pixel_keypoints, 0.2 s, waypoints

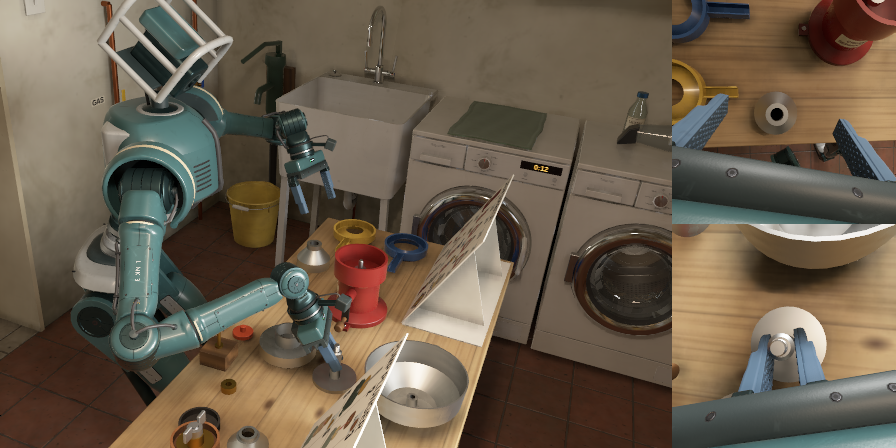R 0 280 1350, 43 82 38, -8 45 -89, 22. L -47 -58 1690, 30 93 21, -56 35 -75, 110. Base. Camera 914, 7 -89 -46

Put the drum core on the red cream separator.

R480585500507646497505660502 L466398501466477500495453501 B500500500
